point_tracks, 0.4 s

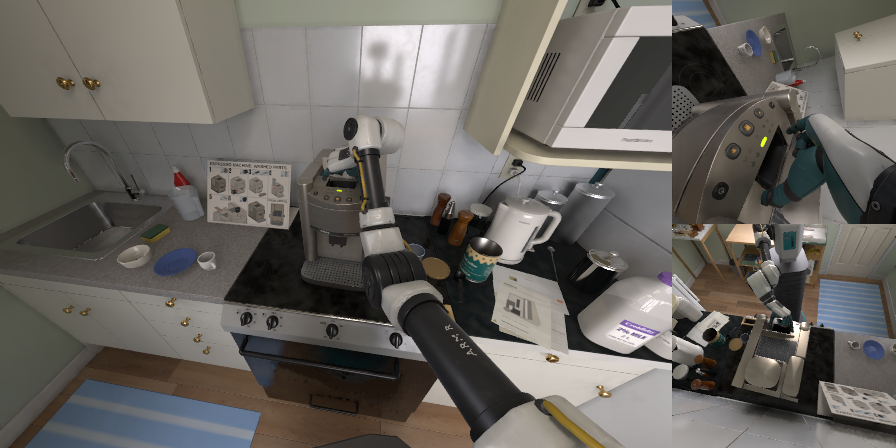R 18 -137 700, 8 31 95, -98 -13 12, 66, tips 15 -8 123, 15 103 124, 6 44 74, -10 40 66, -22 39 59. Base. Camera 1574, 0 -80 -60
0: (338.5, 156.3, 0.586)
1: (354.6, 180.6, 0.694)
2: (327.4, 177.7, 0.705)
3: (0.015, -0.008, 0.123)
4: (0.015, 0.103, 0.124)
5: (0.006, 0.044, 0.074)
6: (-0.010, 0.040, 0.066)
7: (-0.022, 0.039, 0.059)
base: (0.000, 0.000, 0.000)

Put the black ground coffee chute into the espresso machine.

0: (338.3, 151.5, 0.573)
1: (352.4, 177.0, 0.682)
2: (328.8, 174.3, 0.691)
3: (0.016, 0.005, 0.125)
4: (0.015, 0.092, 0.125)
5: (0.006, 0.044, 0.073)
7: (-0.022, 0.039, 0.060)
